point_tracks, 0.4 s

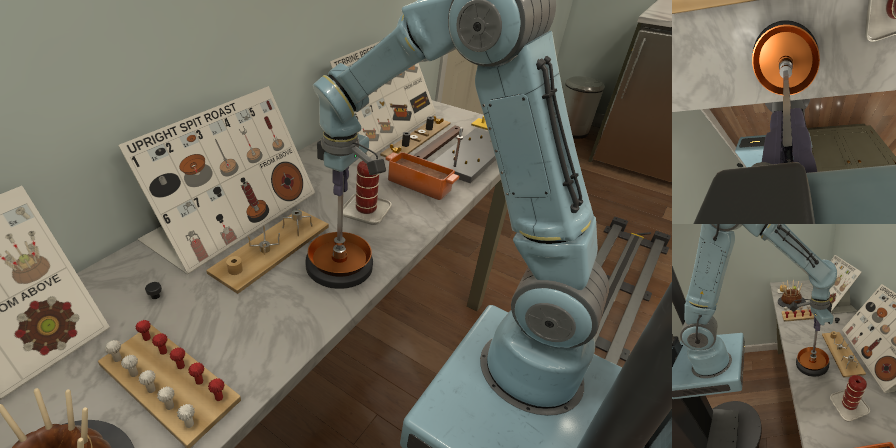R 7 -71 959, -1 80 59, 54 -50 68, 7. Base. Camera 722, 1 -80 -60
0: (339.5, 131.3, 0.888)
1: (335.0, 190.1, 0.950)
2: (342.3, 183.9, 0.969)
base: (0.000, 0.000, 0.000)

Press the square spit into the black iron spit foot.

0: (339.4, 136.2, 0.893)
1: (335.9, 193.5, 0.958)
2: (341.4, 188.9, 0.972)
